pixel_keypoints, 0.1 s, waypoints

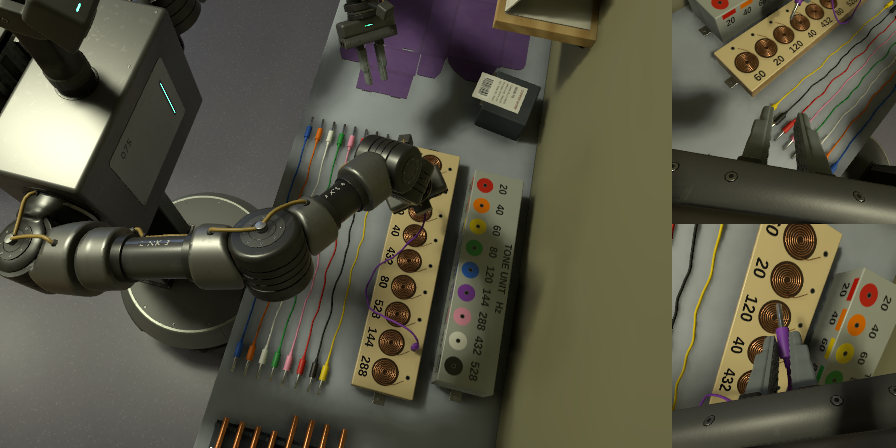R 173 -52 1085, 26 12 96, 90 -40 -19, 13. L 84 -309 1115, 23 86 46, -94 32 -12, 22. Base. Camera 1138, 0 -36 -93

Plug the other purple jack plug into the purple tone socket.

R582446485587471483595464485 L527191500529283500548274500 B500500501
